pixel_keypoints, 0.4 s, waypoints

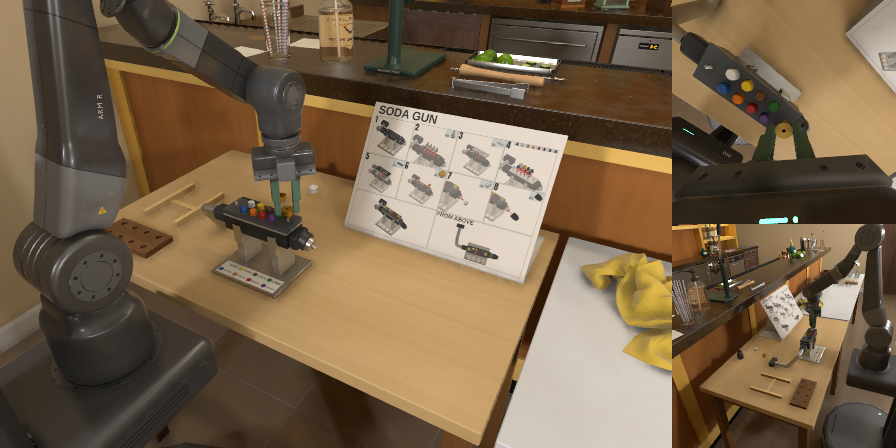R -94 -33 937, 2 84 54, 97 -14 19, 24. Base. Camera 1416, -2 -84 -54

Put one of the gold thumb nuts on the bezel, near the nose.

R446392504445479506456476501 B500500500
